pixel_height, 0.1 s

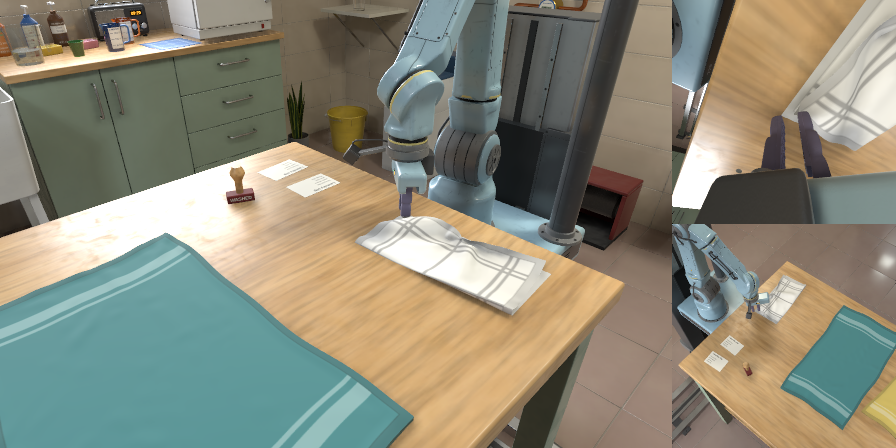R 111 396 719, 0 100 -4, 0 -4 -100, 15. Base. Camera 415, -1 52 86, 100 2 0

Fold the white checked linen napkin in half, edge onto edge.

R403200019507500500500
